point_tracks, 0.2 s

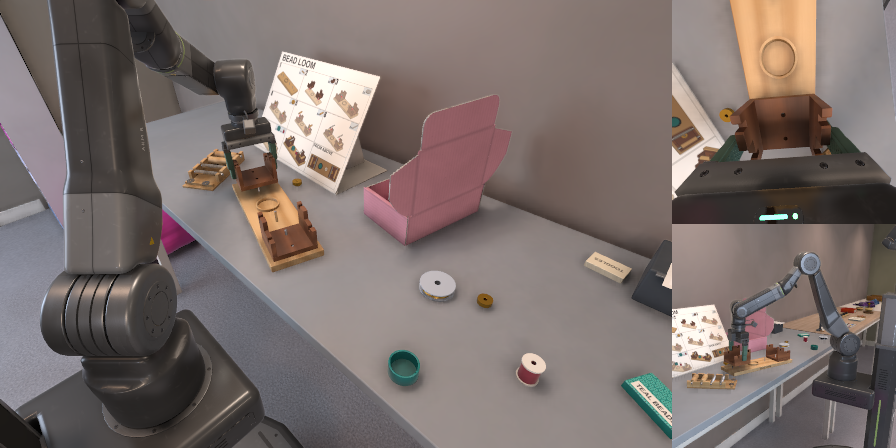R -211 -142 939, 4 80 60, -91 28 -32, 97. Base. Camera 514, -3 -80 -59
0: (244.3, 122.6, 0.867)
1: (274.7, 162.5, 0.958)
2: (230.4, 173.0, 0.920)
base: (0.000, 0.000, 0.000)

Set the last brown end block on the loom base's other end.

0: (244.8, 124.6, 0.870)
1: (272.8, 164.7, 0.959)
2: (233.3, 174.1, 0.925)
